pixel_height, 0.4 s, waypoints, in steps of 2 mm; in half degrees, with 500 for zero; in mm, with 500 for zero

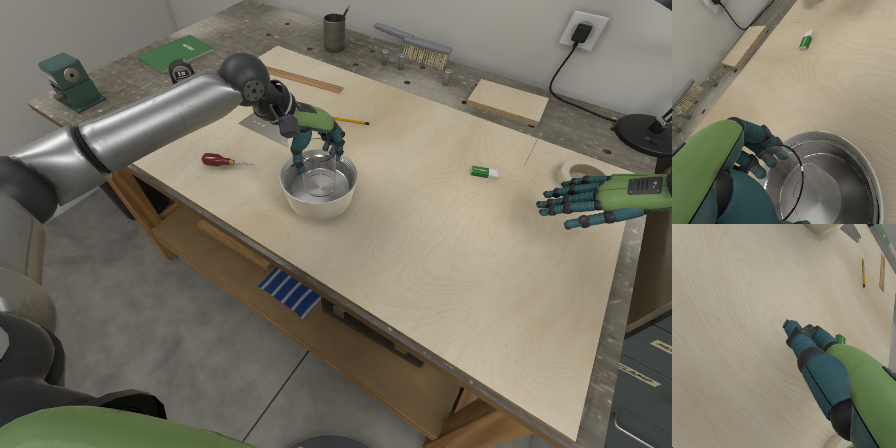R 484 511 380, 19 98 8, -87 12 48, 28, tips 55 104 74, 27 143 97, 5 151 105, -17 145 98, -40 122 85. L -36 469 519, 1 100 0, -85 1 -52, 62, tips 15 -10 124, 21 -87 126, 4 -88 125, -13 -81 122, -28 -88 110. Camera 1444, 0 79 61, 100 0 0

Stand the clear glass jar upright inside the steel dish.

R598228467500500500501t500500500i500500500m500503495r500500500l500500500 L317162484500500500485t501472495i499518499m500511499r500501500l500499500
